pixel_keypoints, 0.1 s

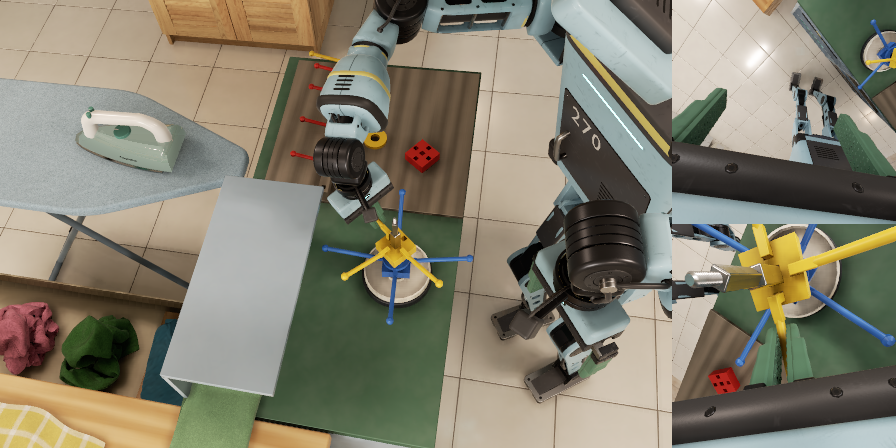R 80 -9 1326, 36 50 79, -78 62 -4, 7. L 278 124 828, 10 49 87, -37 -79 49, 110. Base. Camera 1323, -10 -49 -87

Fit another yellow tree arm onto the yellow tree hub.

R519443504543488504535497504 L745589500 B500500500
